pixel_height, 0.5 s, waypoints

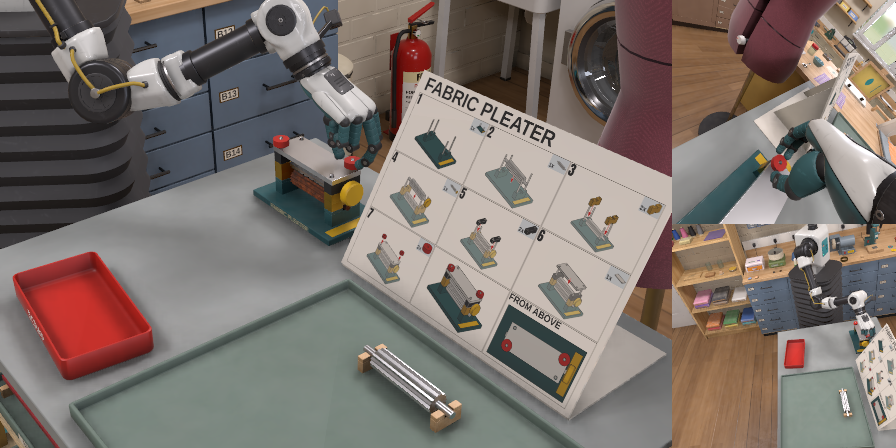R 20 668 1292, 0 100 1, 84 1 -54, 25, tips 16 27 124, 24 68 125, 6 67 126, -10 40 62, -21 39 56. Base. Camera 786, 0 52 85, 100 0 0

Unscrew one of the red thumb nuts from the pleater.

R350156114499513500478t500514497i499490498m500491497r499500501l500500502 B500500500
